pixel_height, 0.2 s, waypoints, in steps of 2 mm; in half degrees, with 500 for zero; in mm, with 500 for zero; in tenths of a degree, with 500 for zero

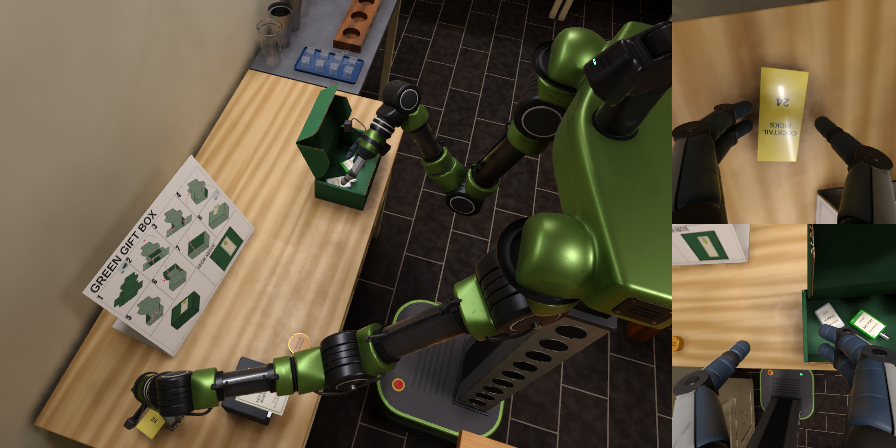R 65 1017 801, -45 89 -3, 25 15 96, 75, tips 0 -47 146, 12 45 147, -12 46 147. L -384 1204 217, -17 97 -14, -85 -7 53, 69, tips 0 43 145, 12 -42 147, -12 -42 147. Base. Camera 2089, 2 85 52, 100 -3 0

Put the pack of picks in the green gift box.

Rt500500500i500500500m500500500 L158410441500500500502t500500500i500500500m500500499
